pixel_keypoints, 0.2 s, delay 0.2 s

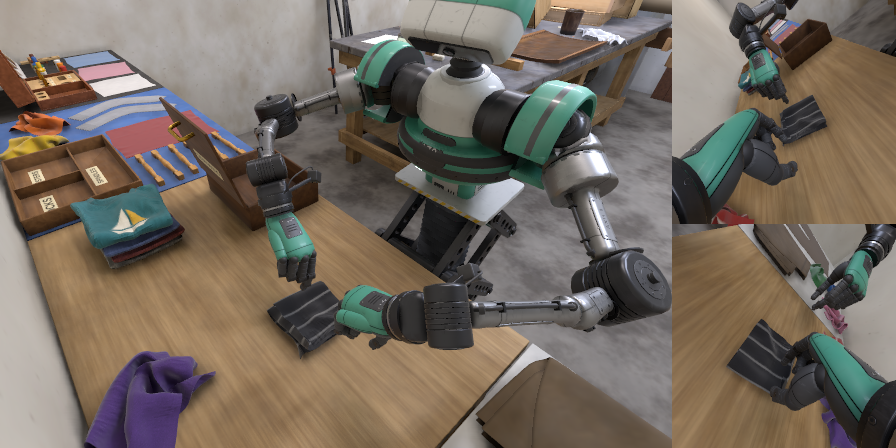R -81 107 765, -14 82 56, 61 51 -60, 23, tips 15 20 124, 15 73 125, 6 44 74, -10 41 66, -22 39 60. L 44 177 620, -10 70 71, 71 55 -45, 21, tips 15 -22 125, 15 -71 126, 6 -44 74, -10 -40 66, -21 -39 59. Base. Camera 641, 0 -78 -63

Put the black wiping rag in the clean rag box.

R465535542455592537466611539t500500500i500500500m500500500r500500500l500500500 L538595500534669501518647498t500500500i500500500m500500500l500500500 B500500500
